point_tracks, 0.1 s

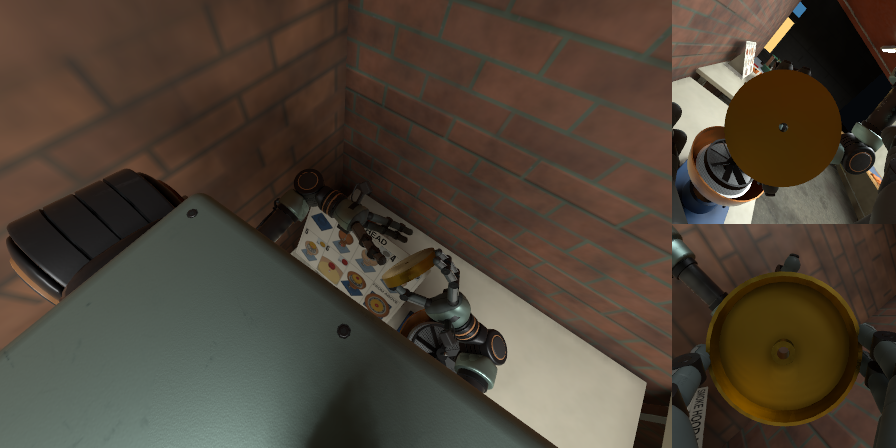R 157 96 509, -68 -72 -14, 60 -45 -66, 112, tips 0 -66 146, 12 63 147, -12 63 147. L 123 45 514, 77 55 -32, -50 21 -84, 126, tips 0 86 139, 12 -85 141, -12 -85 140. Base. Camera 916, 0 -49 -87
0: (448.7, 309.4, 0.526)
1: (388.1, 279.7, 0.552)
2: (440.8, 258.7, 0.465)
3: (0.000, -0.066, 0.146)
4: (0.012, 0.063, 0.147)
5: (-0.012, 0.063, 0.147)
10: (348.7, 213.5, 0.552)
11: (382.9, 256.7, 0.452)
12: (404.2, 235.9, 0.575)
13: (0.000, 0.086, 0.139)
14: (0.012, -0.085, 0.141)
15: (-0.012, -0.085, 0.140)
base: (0.000, 0.000, 0.000)

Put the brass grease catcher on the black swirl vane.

0: (448.9, 309.2, 0.526)
1: (390.9, 278.5, 0.547)
2: (437.6, 259.9, 0.471)
3: (0.000, -0.040, 0.148)
4: (0.012, 0.044, 0.149)
5: (-0.012, 0.043, 0.149)
10: (349.0, 213.4, 0.552)
11: (383.2, 256.5, 0.453)
12: (404.4, 235.8, 0.576)
14: (0.012, -0.085, 0.140)
base: (-0.003, -0.001, -0.079)
